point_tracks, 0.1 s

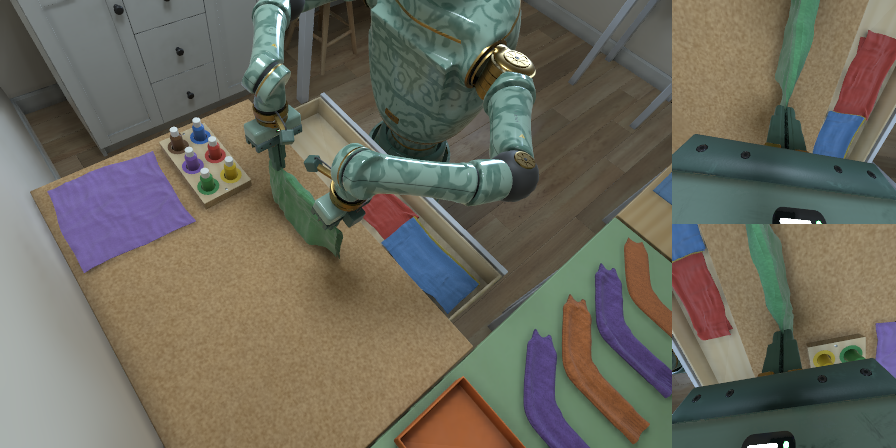R -128 -136 920, 0 64 77, -78 49 -40, 2. L -8 -3 852, -22 39 89, 77 -49 40, 2. Base. Camera 1636, 11 -52 -85
0: (271.2, 117.5, 0.828)
1: (281.7, 160.2, 0.924)
2: (273.5, 164.5, 0.916)
10: (345.3, 195.1, 0.745)
11: (335.4, 218.8, 0.857)
12: (327.1, 224.0, 0.848)
base: (0.000, 0.000, 0.000)

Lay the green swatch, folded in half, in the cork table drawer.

0: (281.4, 105.3, 0.822)
1: (291.5, 149.5, 0.919)
2: (282.7, 153.9, 0.909)
10: (356.6, 182.7, 0.738)
11: (345.4, 208.1, 0.850)
12: (336.5, 213.3, 0.841)
